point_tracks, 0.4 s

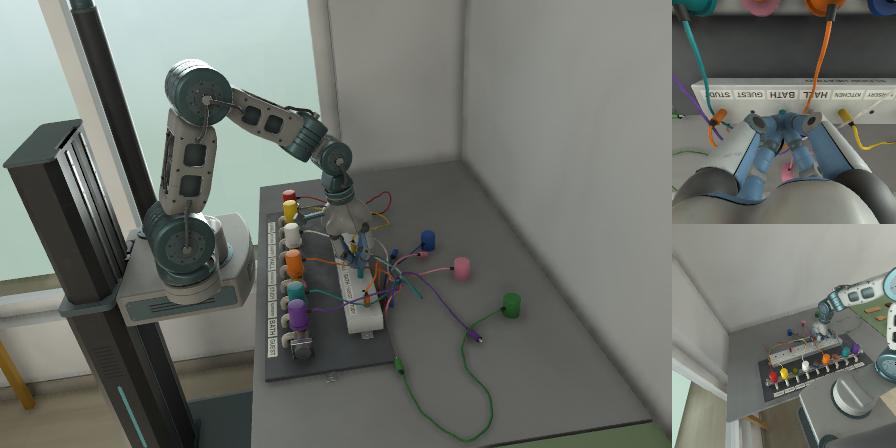R 46 78 1202, 22 83 52, 61 -53 59, 0, tips 0 -8 160, 11 0 161, 0 9 158, -12 0 159. Base. Camera 782, -10 -85 -52
0: (344.1, 213.0, 1.139)
1: (352.7, 260.3, 1.196)
2: (357.9, 255.3, 1.207)
3: (0.000, -0.008, 0.160)
4: (0.011, 0.000, 0.161)
5: (0.000, 0.009, 0.158)
6: (-0.012, 0.000, 0.159)
base: (0.000, 0.000, 0.000)

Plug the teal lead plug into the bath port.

0: (344.6, 215.1, 1.142)
1: (350.2, 264.3, 1.194)
2: (359.5, 255.5, 1.215)
3: (0.000, -0.023, 0.158)
4: (0.022, 0.000, 0.158)
5: (0.000, 0.023, 0.158)
6: (-0.024, 0.000, 0.157)
